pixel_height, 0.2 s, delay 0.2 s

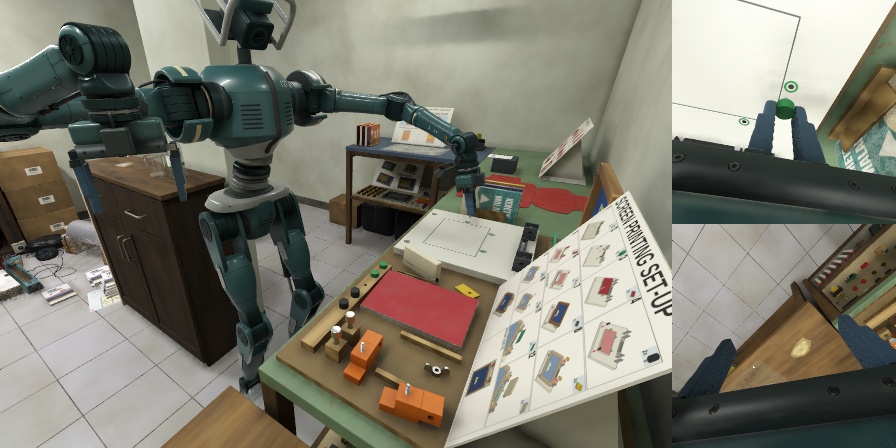R -317 169 472, 1 100 0, 92 -1 40, 110. L 426 371 905, 21 96 -16, 57 1 82, 18. Base. Camera 450, 0 42 91, 100 1 0

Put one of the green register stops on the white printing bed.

R140197281 L469213063496500494482
